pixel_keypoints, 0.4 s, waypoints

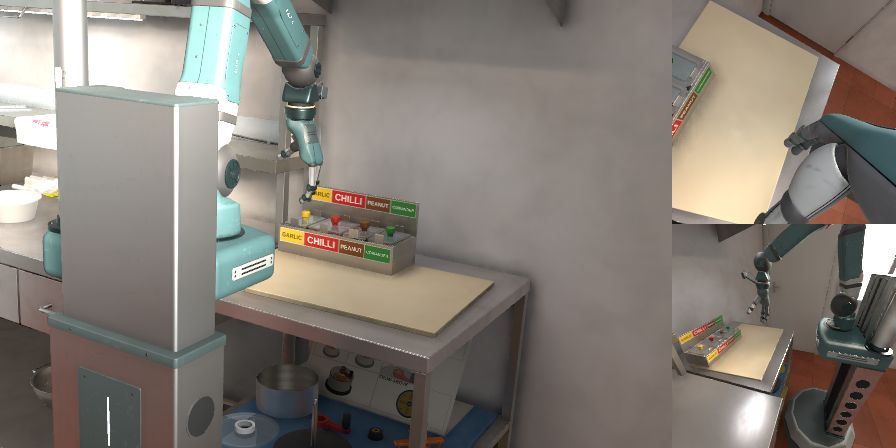R -90 -102 1726, -43 62 66, 50 77 -40, 96, tips 15 -12 123, 21 106 124, 4 106 126. Base. Camera 1395, 5 -97 -25

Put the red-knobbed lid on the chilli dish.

done
